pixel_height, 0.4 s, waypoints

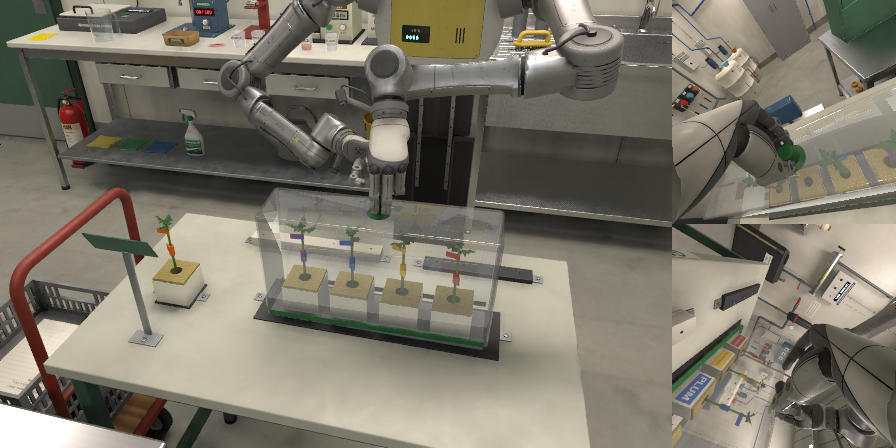R 62 585 1086, -9 13 -99, 99 -6 -10, 10, tips 17 32 123, 18 69 124, 7 47 80, -11 43 71. L 66 503 860, 0 100 0, 3 0 100, 18, tips 15 -31 134, 25 -66 136, 7 -64 135, -11 -47 60. Base. Camera 776, -1 54 84, 100 3 0

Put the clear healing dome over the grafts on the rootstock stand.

R370183190500500500499t500501500i500500500m500500500r500499500 L379207263501500500485t497474491i498516494m500508497r500501500 B500500500
